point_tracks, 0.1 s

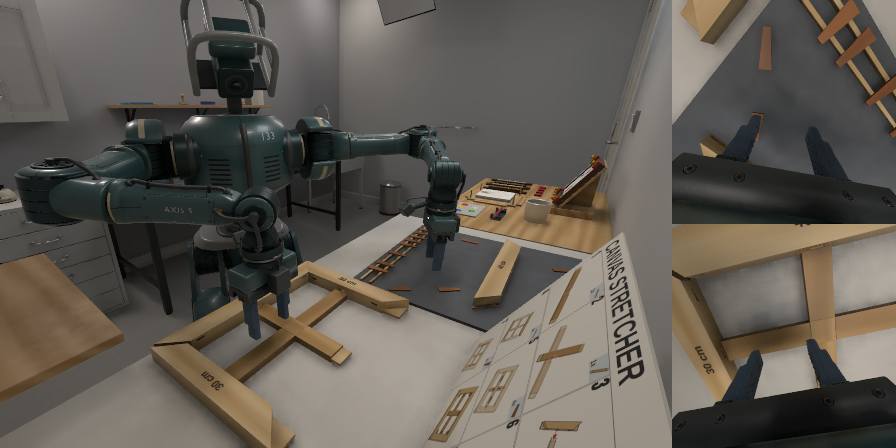R -118 172 556, 1 93 36, 59 -29 75, 57. L 239 86 769, -1 93 36, 6 -36 93, 58. Base. Camera 422, 0 -94 -35
0: (262.4, 259.6, 0.513)
1: (251.4, 331.9, 0.527)
2: (283.9, 309.1, 0.585)
10: (438.8, 211.7, 0.726)
11: (428.9, 251.0, 0.805)
12: (436.3, 265.7, 0.733)
base: (0.000, 0.000, 0.000)

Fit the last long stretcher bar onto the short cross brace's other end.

0: (262.5, 259.7, 0.513)
1: (251.5, 332.0, 0.527)
2: (283.9, 309.2, 0.585)
10: (459.4, 212.3, 0.727)
11: (443.3, 251.8, 0.805)
12: (461.3, 266.2, 0.734)
